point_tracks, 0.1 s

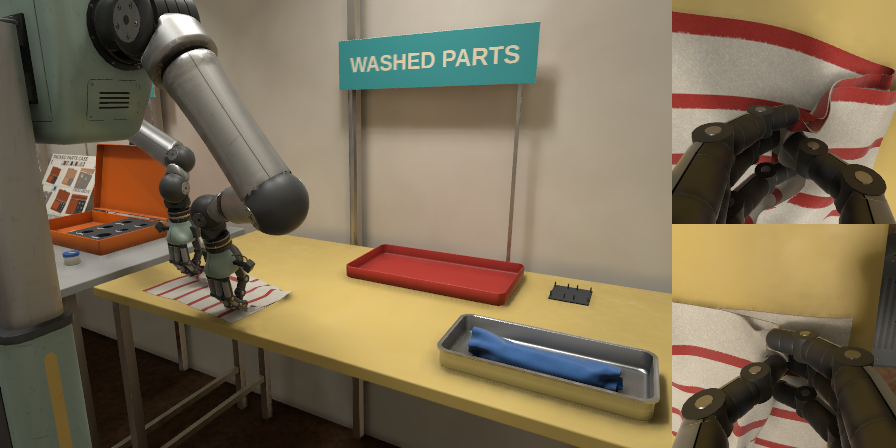R -235 180 1143, 16 88 45, -51 46 -72, 0, tips 0 -7 145, 23 -3 143, 0 8 149, -23 -4 143. L -398 123 1338, 9 93 36, 49 -35 80, 0, tips 0 8 145, 23 2 143, 0 -9 149, -23 6 143. Base. Camera 1281, -2 -97 -24
0: (221.6, 256.1, 1.089)
1: (238.0, 296.8, 1.150)
2: (232.4, 301.7, 1.135)
3: (0.000, -0.007, 0.145)
4: (0.023, -0.003, 0.143)
5: (0.000, 0.008, 0.149)
6: (-0.023, -0.004, 0.143)
10: (182.2, 227.4, 1.295)
11: (193.5, 266.1, 1.346)
12: (188.2, 269.2, 1.330)
13: (0.000, 0.008, 0.145)
14: (0.023, 0.002, 0.143)
15: (0.000, -0.009, 0.149)
16: (-0.023, 0.006, 0.143)
base: (0.000, 0.000, 0.000)

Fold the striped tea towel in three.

0: (221.7, 256.1, 1.089)
1: (238.0, 296.9, 1.150)
2: (232.5, 301.7, 1.135)
3: (0.000, 0.007, 0.137)
5: (0.000, -0.005, 0.143)
6: (-0.023, -0.005, 0.142)
10: (181.9, 225.2, 1.295)
11: (193.2, 264.0, 1.346)
12: (187.9, 267.1, 1.330)
13: (0.000, -0.007, 0.137)
15: (0.000, 0.006, 0.142)
16: (-0.023, 0.007, 0.143)
